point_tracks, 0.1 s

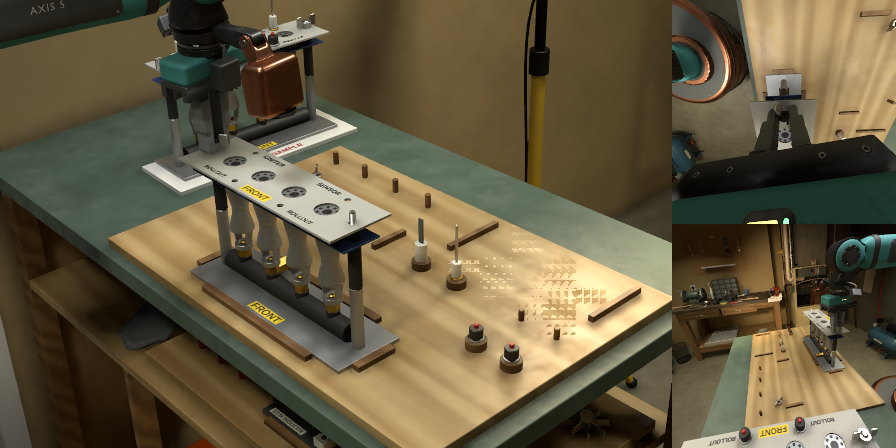R -155 -108 1354, 5 87 49, 63 -40 66, 16. Camera 1608, -5 -87 -48
0: (202.9, 48.6, 1.296)
1: (203.1, 143.3, 1.342)
2: (223.0, 133.5, 1.366)

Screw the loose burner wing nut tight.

0: (202.7, 47.8, 1.296)
1: (202.1, 148.3, 1.327)
2: (223.0, 127.2, 1.381)
